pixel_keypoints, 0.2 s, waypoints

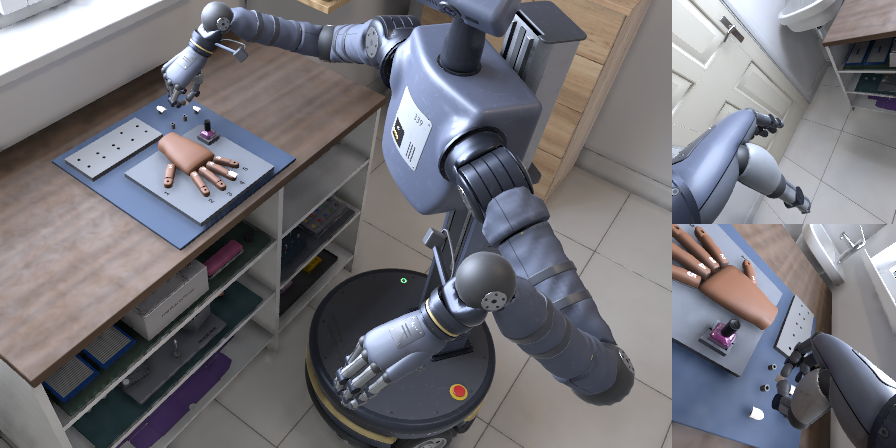R -367 -291 1565, -21 59 78, -64 52 -57, 0, tips 18 34 106, 19 54 108, 7 43 65, -10 41 58, -22 41 53. L 63 211 912, -8 68 73, 95 -17 27, 96, tips 15 12 123, 21 -106 124, 4 -106 125, -13 -107 122, -28 -104 102. Base. Camera 1032, 8 -68 -73

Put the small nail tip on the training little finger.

R356254473358310476350318472t500503498i500497498m500501499r500502499l500500499 L556649500 B500500500
